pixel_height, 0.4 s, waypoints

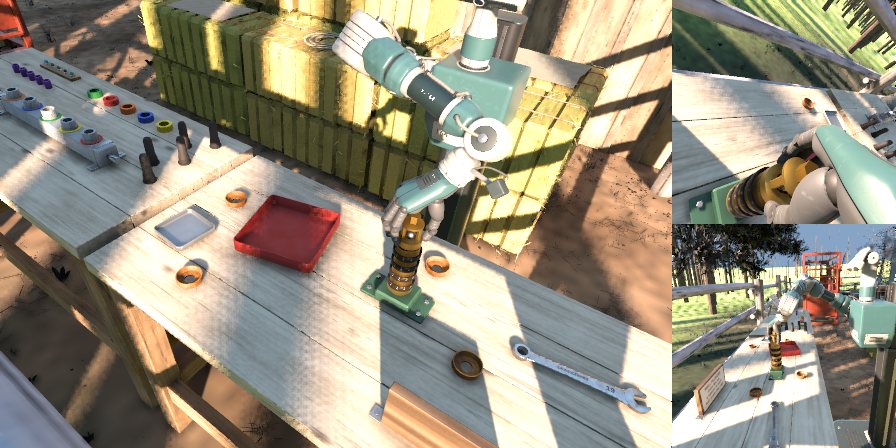R 173 548 612, 0 100 -1, -99 0 -13, 41, tips 15 19 124, 21 75 125, 4 76 125, -12 70 122, -28 73 109. Base. Camera 731, 3 65 76, 100 -5 0

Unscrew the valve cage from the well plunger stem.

R411235183500417500485t502517497i499490498m500494499r500499500l500499500 B500500500
